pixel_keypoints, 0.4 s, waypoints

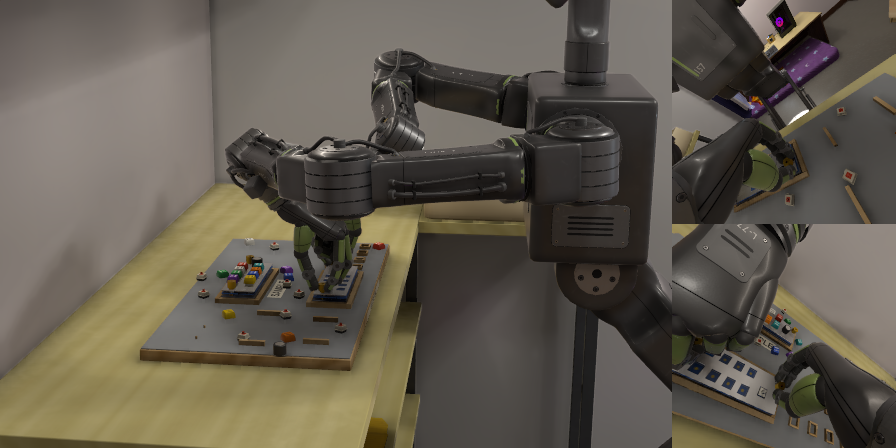R 0 55 1851, 1 97 25, -98 -4 21, 8, tips 16 36 124, 24 59 124, 6 58 124, -10 43 56, -22 42 51. L -22 89 1720, 1 97 26, -100 -1 8, 7, tips 16 -35 125, 24 -57 126, 7 -58 126, -10 -42 56, -22 -41 51. Base. Camera 581, 0 -97 -26

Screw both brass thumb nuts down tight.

R498442500509546504489549497t500498500i500503500m500503500r500500500l501499500 L485471500472587495498582505t499508500i500492500m500491500r500501506l500502505 B500500500
